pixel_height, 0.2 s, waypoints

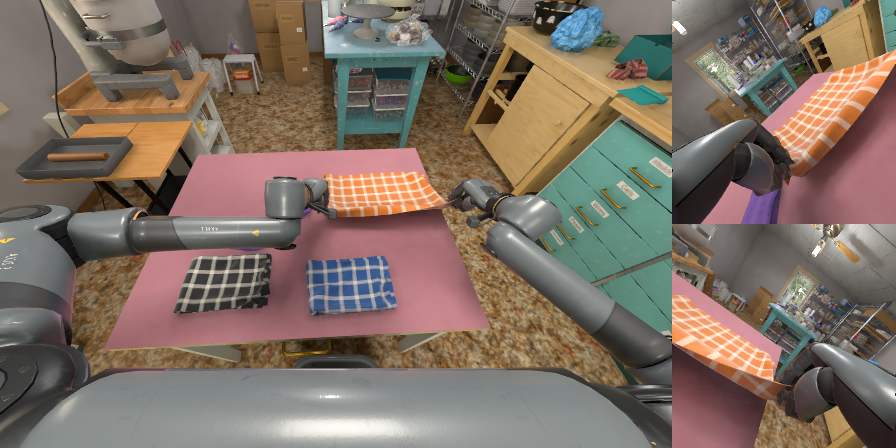R 343 491 424, -7 94 33, -2 -33 94, 0, tips 16 47 120, 24 56 124, 6 56 124, -13 50 121. L -42 490 406, 7 99 12, -23 13 -97, 0, tips 16 -50 120, 24 -58 125, 6 -51 123, -13 -50 121. Base. Head 0 54. Camera 695, 0 81 58, 100 0 0

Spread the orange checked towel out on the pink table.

R453211187500500500500t505523487i498481491m500491496r500500500 L320216189497500500500t505479488i498520490m500506497r500500500 B500500500 E500499
